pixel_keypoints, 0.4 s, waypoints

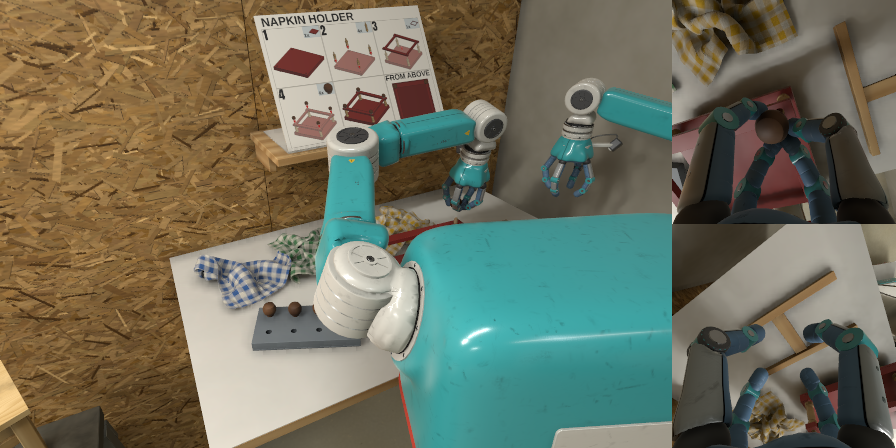R 542 -86 995, 4 87 49, -79 33 -52, 51, tips 0 -32 123, 32 0 123, 0 32 123, -32 0 123. L 293 -41 977, -2 78 63, 69 -44 58, 6, tips 0 11 120, 29 0 125, 0 -8 119, -3 0 117. Base. Camera 603, -4 -87 -49

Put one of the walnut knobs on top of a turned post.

R736372500731440498718450502t500500500i500500500m500500500r500500500 L639416492627475498622481503t502493496i460501474m509508496r511502492 B500500500
